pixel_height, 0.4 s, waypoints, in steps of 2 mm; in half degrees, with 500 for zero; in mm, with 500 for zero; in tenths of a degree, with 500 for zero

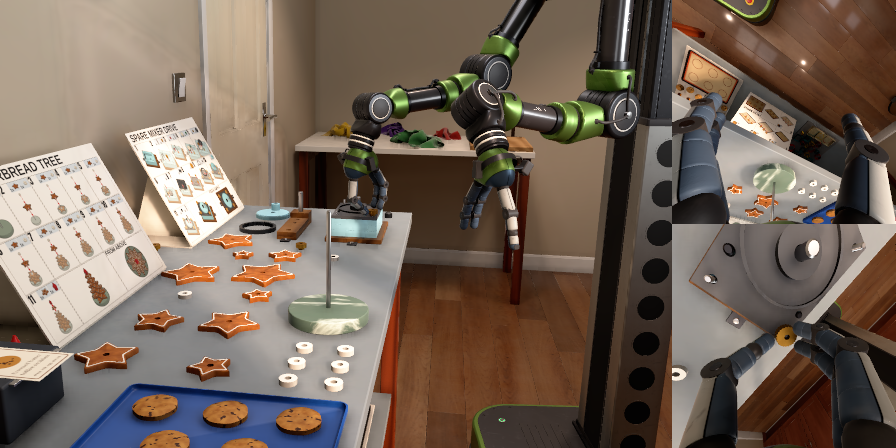R 86 362 1596, 24 95 19, 74 -31 60, 20, tips 0 -19 146, 12 18 146, -12 18 146. L 288 319 1207, 0 100 0, 35 0 -94, 126, tips 0 75 145, 12 -74 147, -12 -74 147. Base. Camera 1302, 0 25 97, 100 -1 0

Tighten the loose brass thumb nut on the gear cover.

R372205470500417500501t500500500i500500500m500500500 L489230491500500500500m500500500 B500500500
